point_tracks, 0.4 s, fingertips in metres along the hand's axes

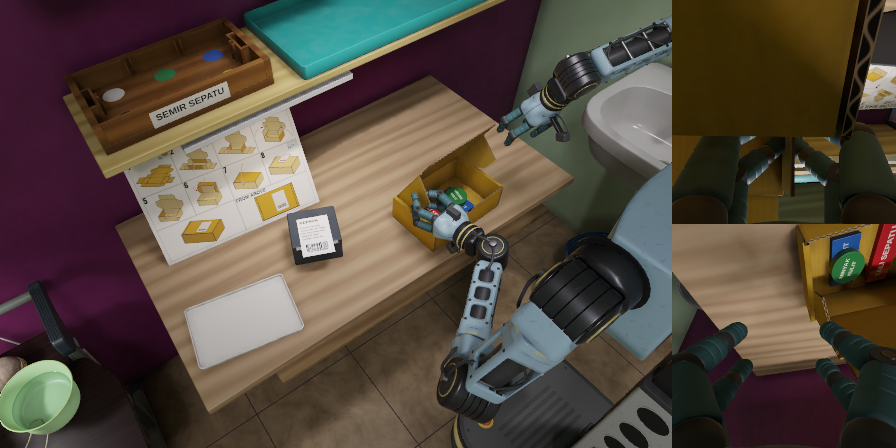R 429 -219 1186, -19 31 93, -91 31 -28, 59, tips 19 -38 131, 19 37 131, -19 38 131, -19 -37 131. L 196 -56 1195, -61 -55 58, -78 52 -34, 0, tips 18 11 129, 19 -2 129, -19 -4 131, -19 9 130. Base. Camera 1786, -5 -62 -78
0: (546.8, 102.4, 1.074)
1: (530.8, 125.3, 1.197)
2: (503.8, 134.1, 1.175)
3 thumb: (0.019, -0.038, 0.131)
4 index: (0.019, 0.037, 0.131)
5 middle: (-0.019, 0.038, 0.131)
6 ring: (-0.019, -0.037, 0.131)
10: (455.8, 227.2, 1.126)
11: (414.8, 201.4, 1.192)
12: (421.0, 197.2, 1.198)
13 thumb: (0.018, 0.011, 0.129)
14 index: (0.019, -0.002, 0.129)
15 middle: (-0.019, -0.004, 0.131)
16 ring: (-0.019, 0.009, 0.130)
base: (0.000, 0.000, 0.000)

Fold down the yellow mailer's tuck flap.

0: (532.2, 64.1, 1.084)
1: (528.9, 105.1, 1.188)
2: (495.3, 102.1, 1.187)
5 middle: (-0.019, 0.037, 0.131)
10: (455.4, 227.5, 1.127)
11: (414.4, 201.8, 1.192)
12: (420.5, 197.6, 1.199)
13 thumb: (0.018, -0.005, 0.121)
14 index: (0.019, 0.019, 0.115)
15 middle: (-0.019, 0.028, 0.107)
16 ring: (-0.019, -0.023, 0.109)
